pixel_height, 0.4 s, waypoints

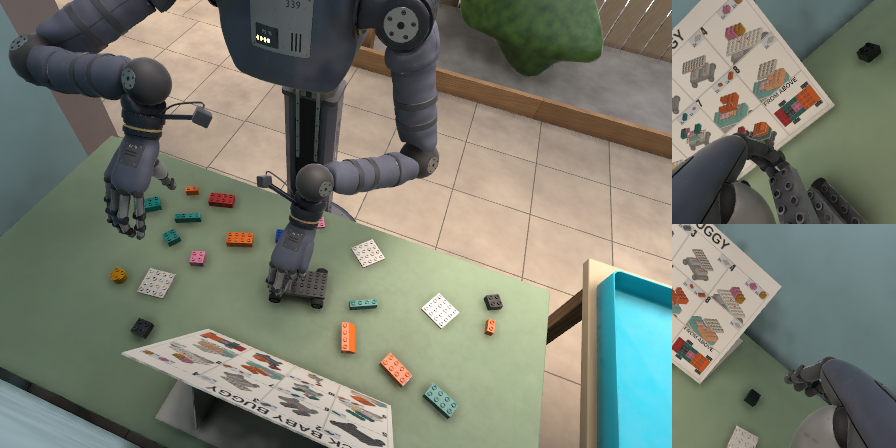R -286 613 463, 0 100 0, -29 0 -96, 96, tips 15 -12 123, 21 106 124, 4 106 125, -13 107 122, -28 104 102. L -50 786 433, 0 100 0, 38 0 93, 58, tips 15 -11 124, 23 -85 125, 6 -85 125, -11 -43 56, -22 -41 51. Base. Camera 883, 6 81 59, 100 -8 0

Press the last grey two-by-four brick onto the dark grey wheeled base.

R154207270500500500500 L312273077500471500485t501479497i499511499m500512498r500500500l500500500 B500500500
